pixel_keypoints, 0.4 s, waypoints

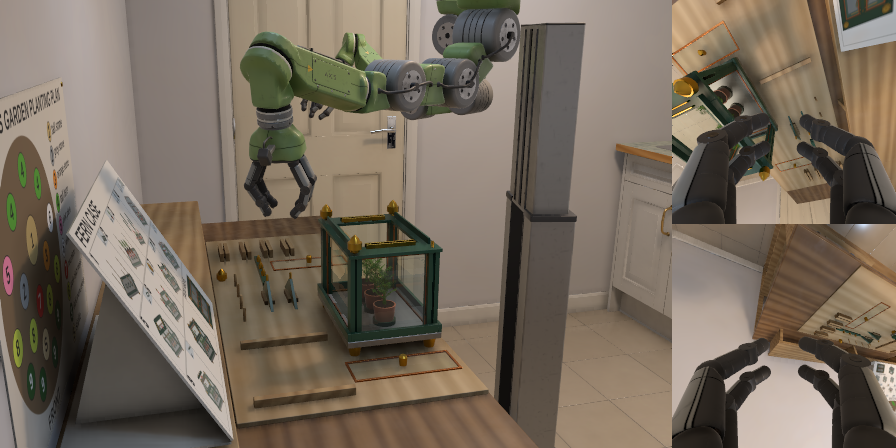R -70 -350 2049, -50 85 -17, 62 21 -75, 32, tips 18 -24 146, 18 25 147, -18 24 147, -18 -24 147. L -93 -33 1162, 5 89 46, -98 -5 20, 33, tips 18 25 146, 18 -24 147, -18 -24 146, -18 24 146. Base. Camera 550, -1 -96 -27

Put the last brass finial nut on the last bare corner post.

R496284500471330502483332499i500500500m500500500r500499500 L428398573416490558447486574t500500500i500499500m500498500r500502500 B500500500
